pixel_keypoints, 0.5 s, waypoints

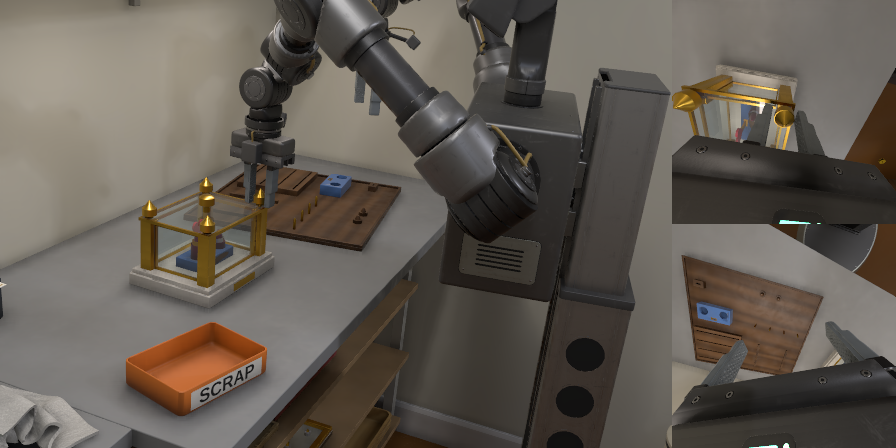R 64 -254 1669, -8 93 34, 23 35 -91, 110. L -141 -48 1469, -9 93 35, 87 24 -43, 32. Base. Camera 1423, 8 -93 -35

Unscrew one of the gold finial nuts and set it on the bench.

R535232500 L427365499433459512414460487 B500500500
